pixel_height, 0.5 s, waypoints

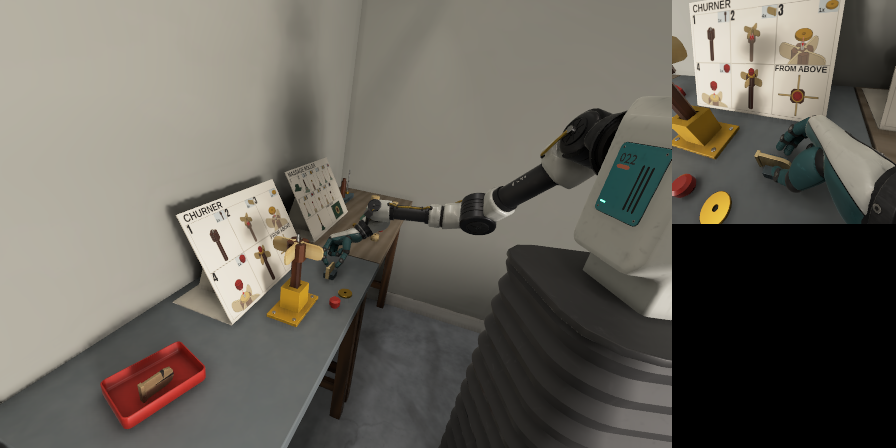R 44 517 907, -23 76 -60, -93 0 36, 23, tips 15 29 125, 24 67 125, 6 67 125, -10 40 66, -22 39 60. Base. Camera 563, 4 38 92, 99 -11 0

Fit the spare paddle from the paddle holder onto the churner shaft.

R331264040501499500489t501506499i500495500m500495500r500500500l501500501 B500500500
